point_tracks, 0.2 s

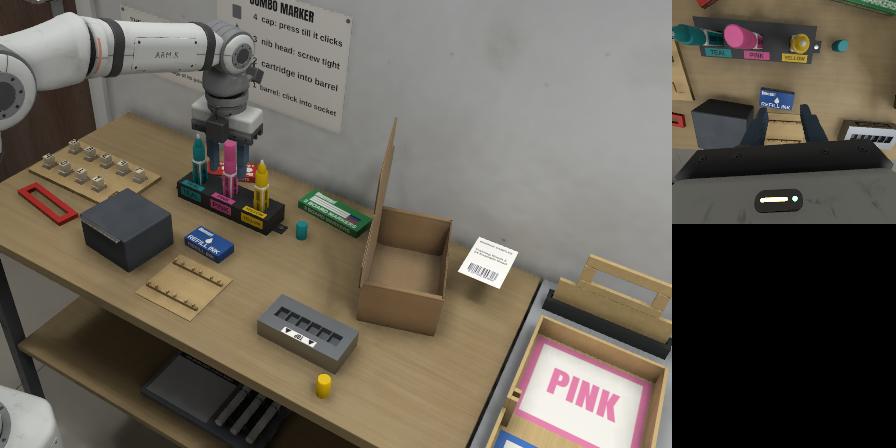R -191 -101 1135, -9 77 63, 93 28 -21, 42. Base. Camera 819, 9 -78 -63
0: (226.1, 105.9, 1.059)
1: (211.4, 161.5, 1.141)
2: (243.0, 170.8, 1.128)
base: (0.000, 0.000, 0.000)

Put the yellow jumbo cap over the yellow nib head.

0: (231.4, 128.3, 1.014)
1: (216.6, 183.8, 1.098)
2: (247.5, 195.9, 1.080)
